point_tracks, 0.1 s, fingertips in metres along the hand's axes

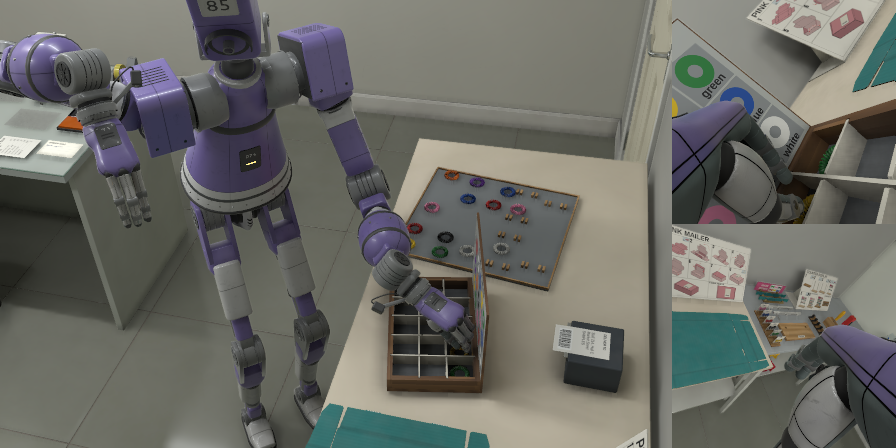R -341 -45 1372, 6 76 64, 43 56 -71, 96, tips 15 -12 123, 21 106 124, 4 106 125, -13 107 122. L 271 264 1759, 50 73 46, -58 -11 81, 6, tips 16 -31 125, 16 -61 126, 6 -44 74, -10 -40 66. Base. Camera 1397, -6 -77 -64
0: (116.9, 137.2, 1.295)
1: (124.8, 178.3, 1.413)
2: (142.2, 215.3, 1.331)
3 thumb: (0.015, -0.012, 0.123)
4 index: (0.021, 0.106, 0.124)
5 middle: (0.004, 0.106, 0.125)
6 ring: (-0.013, 0.107, 0.122)
10: (435.3, 306.8, 1.704)
11: (455.9, 343.2, 1.769)
12: (464.4, 346.1, 1.748)
13 thumb: (0.016, -0.031, 0.125)
14 index: (0.016, -0.061, 0.126)
15 middle: (0.006, -0.044, 0.074)
16 ring: (-0.010, -0.040, 0.066)
base: (0.000, 0.000, 0.000)

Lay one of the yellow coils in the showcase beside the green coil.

0: (116.9, 137.0, 1.295)
1: (124.8, 178.2, 1.413)
2: (142.1, 215.1, 1.331)
10: (432.3, 290.3, 1.683)
11: (452.2, 327.9, 1.750)
12: (460.6, 330.6, 1.729)
13 thumb: (0.016, -0.032, 0.125)
14 index: (0.016, -0.061, 0.125)
15 middle: (0.006, -0.044, 0.073)
